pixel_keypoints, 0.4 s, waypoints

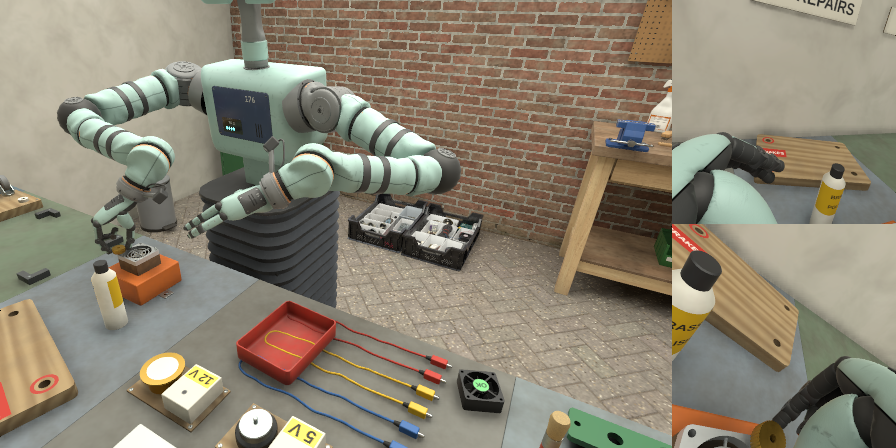R -459 49 851, -3 89 45, -88 19 -44, 14, tips 12 20 104, 13 55 105, 5 36 62. L -221 -10 724, -72 31 62, 50 -38 78, 81, tips 13 10 103, 18 -89 104, 3 -89 105. Base. Camera 544, 3 -89 -45

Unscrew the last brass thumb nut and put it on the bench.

R269456499288532498277536503t501514497i502488497m500500495 L416454500396475500354507500 B500500500
